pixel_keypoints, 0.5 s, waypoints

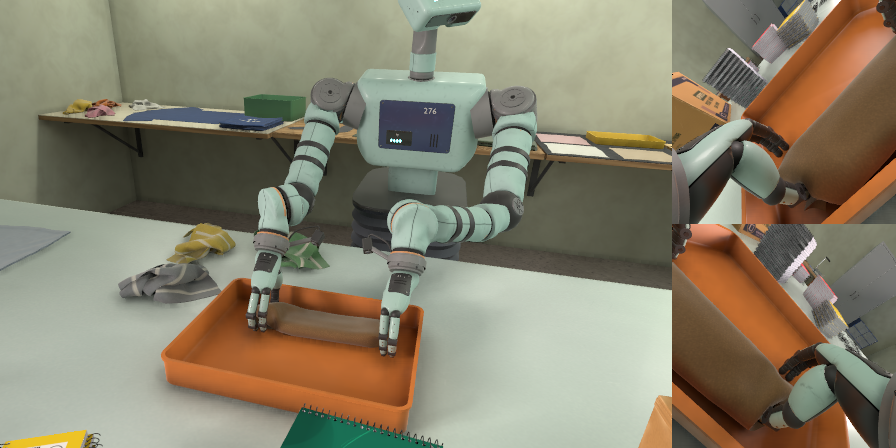R -123 166 785, -4 94 34, -24 32 -91, 48, tips 13 9 105, 18 69 105, 3 70 105. L 90 194 738, -4 94 34, 24 -32 92, 48, tips 13 -9 104, 17 -70 105, 4 -70 105. Base. Camera 470, 3 -93 -37

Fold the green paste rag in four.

R420469483426561468411578470t500500500i500500500m500501500 L572497473565592465561617452t500501500i500500500m500499500 B500500500
